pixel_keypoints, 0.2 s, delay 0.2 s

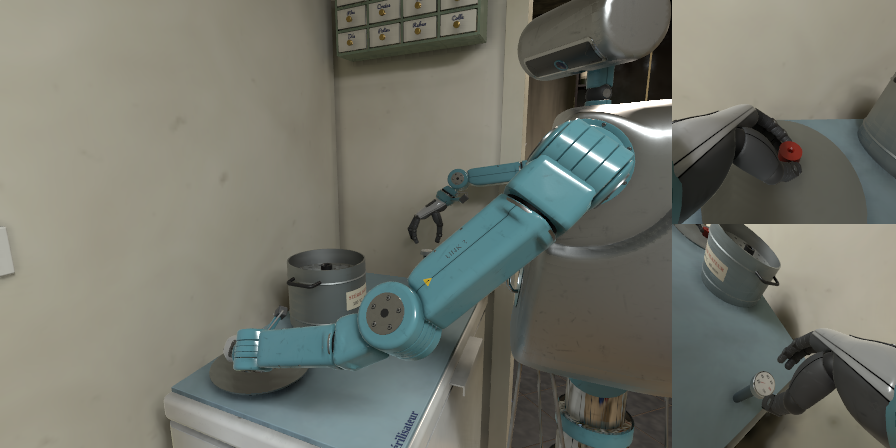R 306 51 1362, 3 98 19, -99 1 11, 54, tips 15 12 124, 24 81 126, 6 81 126. L -172 295 904, 32 48 82, 92 4 -38, 28, tips 15 -26 124, 21 -68 125, 4 -68 126. Base. Camera 504, -4 -98 -19

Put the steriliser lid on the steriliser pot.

R589468500599521500580521500t500500500i500500500m500500500 L394633490428659494416656488t503474492i499518494m500511496 B500500500
